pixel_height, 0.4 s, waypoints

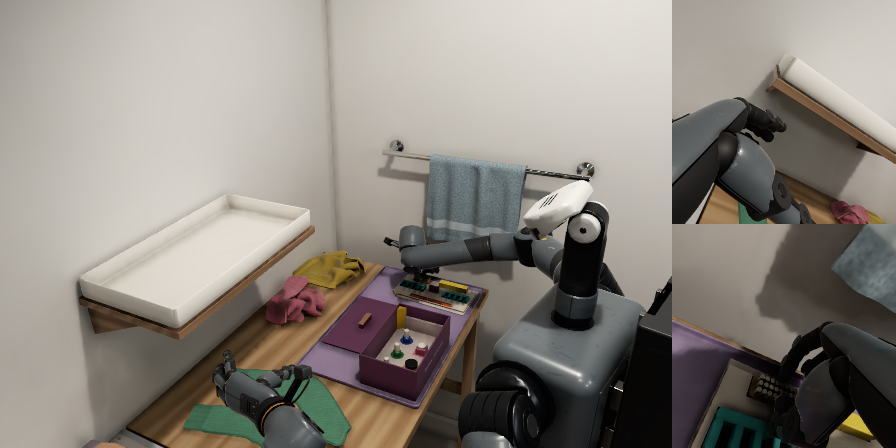R 242 952 1553, -2 100 5, 67 -2 74, 5, tips 17 30 107, 25 59 109, 6 44 65, -13 41 58. L -166 663 799, 9 28 95, 99 10 -12, 96, tips 17 13 122, 29 -106 123, 6 -107 125, -18 -107 121. Base. Camera 974, -2 43 90, 100 4 0

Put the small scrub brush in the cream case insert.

R423277022498500500498t500500501i500499500m500500500r500500500 L258365311 B500500500
